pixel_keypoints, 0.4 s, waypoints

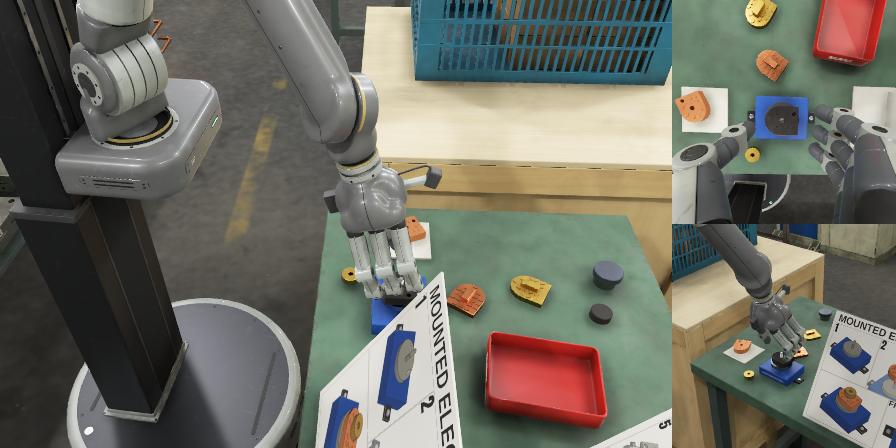R 92 58 914, 32 74 59, -8 64 -76, 76, tips 0 -51 176, 30 48 178, 0 48 178, -30 48 178. Base. Camera 1586, -2 -75 -66

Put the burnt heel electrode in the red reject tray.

R540506540561558534562620540t500500500i500500500m500501500 B500500500
